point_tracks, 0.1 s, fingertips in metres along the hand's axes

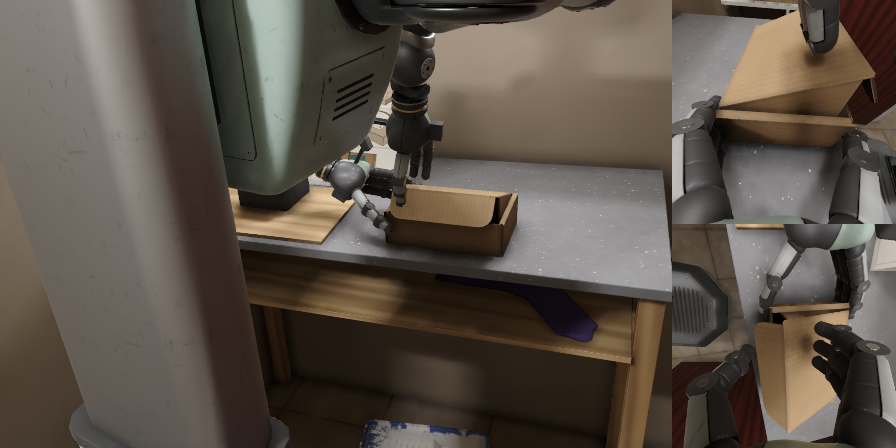R 128 -74 1162, 5 77 63, 35 -61 72, 69, tips 0 -44 145, 23 43 146, 0 42 147, -23 41 147. L 122 -30 1263, 84 52 -13, -40 45 -79, 126, tips 0 76 144, 23 -73 146, 0 -75 145, -23 -74 146. Base. Camera 594, -9 -89 -45
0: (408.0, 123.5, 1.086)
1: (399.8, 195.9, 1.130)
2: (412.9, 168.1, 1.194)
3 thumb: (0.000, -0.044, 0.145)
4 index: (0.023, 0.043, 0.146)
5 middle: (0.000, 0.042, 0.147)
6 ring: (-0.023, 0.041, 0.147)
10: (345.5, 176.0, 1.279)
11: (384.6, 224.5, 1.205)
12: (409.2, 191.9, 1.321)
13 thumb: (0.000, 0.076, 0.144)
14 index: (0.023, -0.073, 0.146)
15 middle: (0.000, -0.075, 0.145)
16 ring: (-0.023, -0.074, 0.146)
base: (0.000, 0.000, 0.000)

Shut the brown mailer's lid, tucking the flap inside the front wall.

0: (410.4, 123.8, 1.096)
1: (401.5, 195.6, 1.140)
2: (414.6, 167.8, 1.204)
3 thumb: (0.000, -0.045, 0.145)
6 ring: (-0.023, 0.043, 0.146)
10: (345.6, 176.3, 1.280)
11: (385.4, 223.6, 1.209)
12: (408.6, 193.2, 1.319)
13 thumb: (0.000, 0.048, 0.152)
14 index: (0.023, -0.061, 0.150)
15 middle: (0.000, -0.058, 0.150)
16 ring: (-0.023, -0.055, 0.151)
